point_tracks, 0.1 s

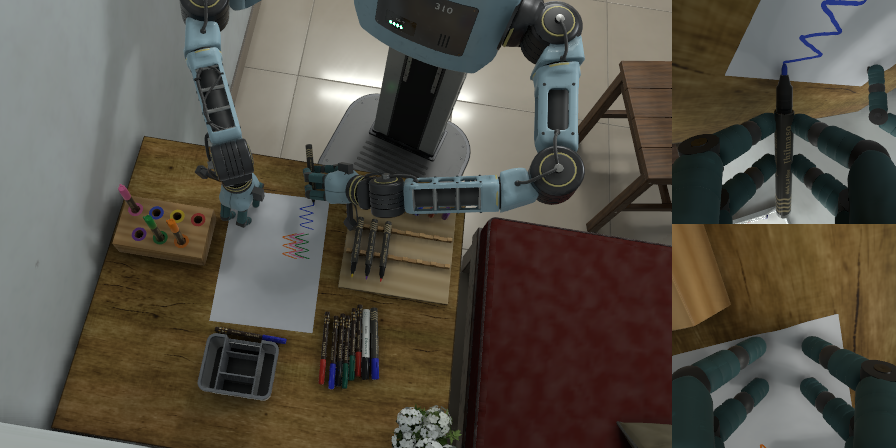R -199 -34 1323, -4 38 92, 36 -86 37, 25, tips 19 -21 131, 19 21 131, -19 21 131, -19 -20 131. L -50 -97 1324, -67 -21 72, -74 26 -62, 6, tips 18 11 129, 19 -11 130, -19 -11 131, -19 11 131. Base. Camera 1235, 4 -38 -93
0: (237.0, 182.9, 1.212)
1: (238.5, 216.4, 1.314)
2: (247.1, 198.5, 1.331)
3: (0.019, -0.021, 0.131)
4: (0.019, 0.021, 0.131)
5: (-0.019, 0.021, 0.131)
6: (-0.019, -0.020, 0.131)
10: (350.0, 187.0, 1.238)
11: (307.3, 179.3, 1.316)
12: (316.6, 176.6, 1.332)
13: (0.018, 0.011, 0.129)
14: (0.019, -0.011, 0.130)
15: (-0.019, -0.011, 0.131)
16: (-0.019, 0.011, 0.131)
base: (0.000, 0.000, 0.000)

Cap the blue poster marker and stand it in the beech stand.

0: (236.9, 182.6, 1.212)
1: (238.5, 215.9, 1.315)
2: (247.2, 198.0, 1.331)
3: (0.019, -0.020, 0.131)
10: (356.0, 183.4, 1.212)
11: (313.4, 175.7, 1.292)
12: (320.6, 174.1, 1.305)
13: (0.018, -0.024, 0.103)
14: (0.019, 0.038, 0.075)
15: (-0.019, 0.038, 0.074)
16: (-0.019, -0.038, 0.075)
